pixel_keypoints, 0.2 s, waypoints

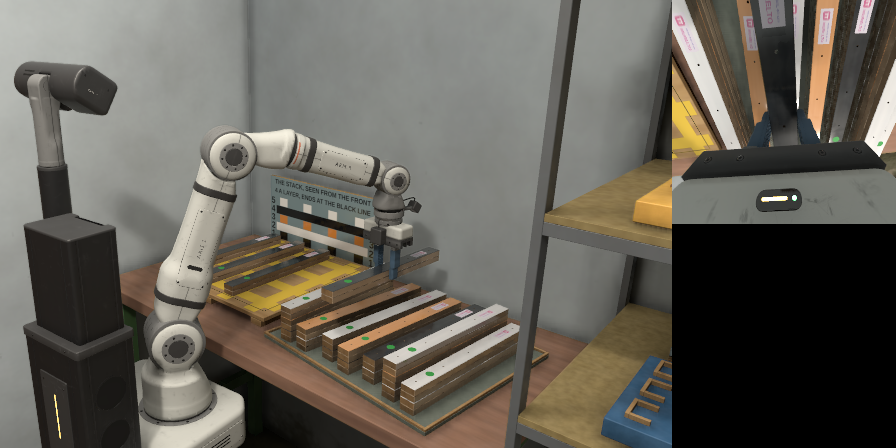R 117 111 1424, -2 96 29, 72 22 -66, 34. Base. Camera 694, 2 -95 -30

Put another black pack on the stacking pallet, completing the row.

R535491529529560521535564537 B500500500
